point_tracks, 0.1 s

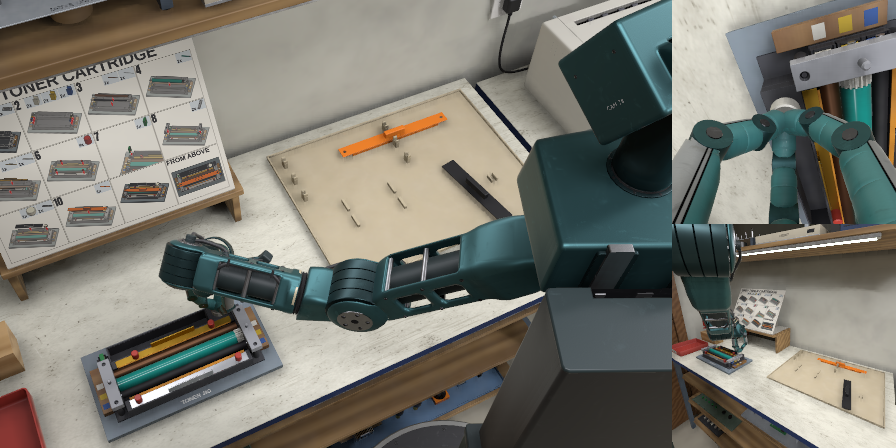R -214 141 1353, -5 58 81, -32 76 -56, 0, tips 0 -6 152, 5 3 152, -5 3 152. Base. Camera 1252, 3 -60 -80
0: (209.6, 265.6, 1.255)
1: (217.8, 297.0, 1.358)
2: (213.3, 306.1, 1.347)
3: (0.000, -0.006, 0.152)
4: (0.005, 0.003, 0.152)
5: (-0.005, 0.003, 0.152)
base: (0.000, 0.000, 0.000)

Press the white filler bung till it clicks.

0: (210.3, 270.4, 1.266)
1: (224.1, 290.7, 1.383)
2: (208.9, 321.6, 1.344)
3: (0.000, 0.024, 0.129)
4: (-0.030, -0.018, 0.115)
5: (0.032, -0.019, 0.114)
